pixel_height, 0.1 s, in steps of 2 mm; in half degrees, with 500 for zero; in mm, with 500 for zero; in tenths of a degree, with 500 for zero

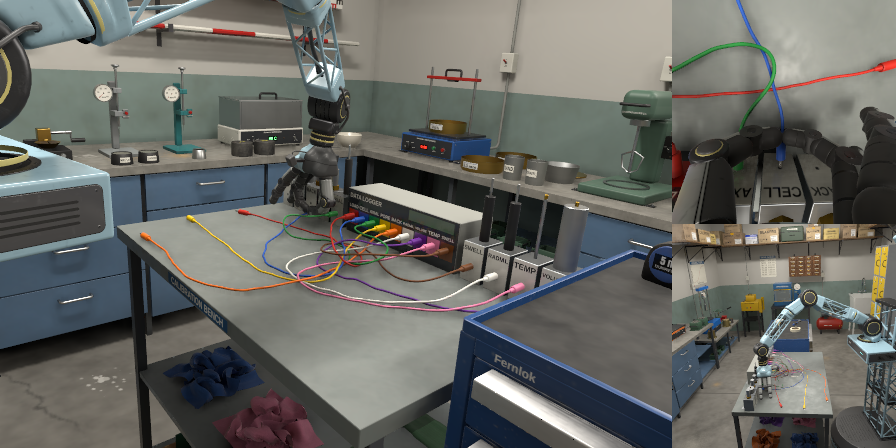R -52 362 1269, -15 99 2, -68 -12 72, 0, tips 0 -14 158, 30 105 171, 0 8 160, -30 104 171. Base. Camera 1242, 2 29 96, 100 -6 0

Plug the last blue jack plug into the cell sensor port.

R308211439501500499500t500502499i500500500m500495498r500500500 B500500500
